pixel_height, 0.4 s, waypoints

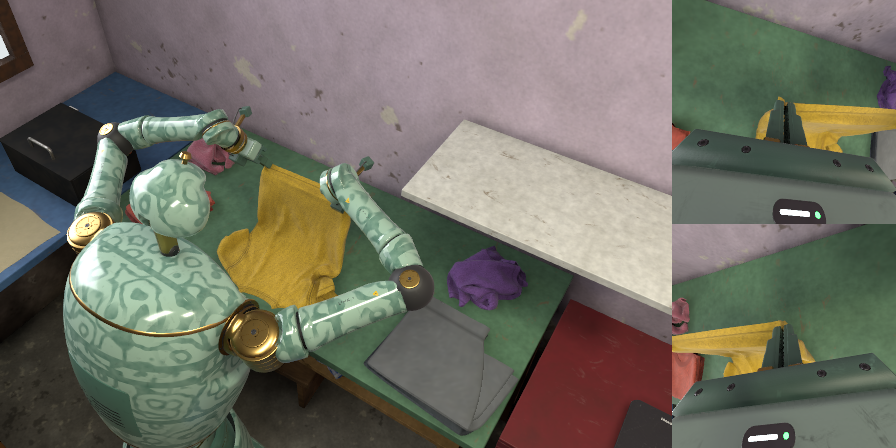R 29 1073 1113, 11 81 58, 88 19 -43, 3. L -192 1074 1264, 50 81 31, 73 -21 -66, 4. Base. Camera 1296, 0 72 69, 100 0 0

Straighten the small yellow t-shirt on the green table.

R366213096486508494502 L290176098501492515501 B500500500
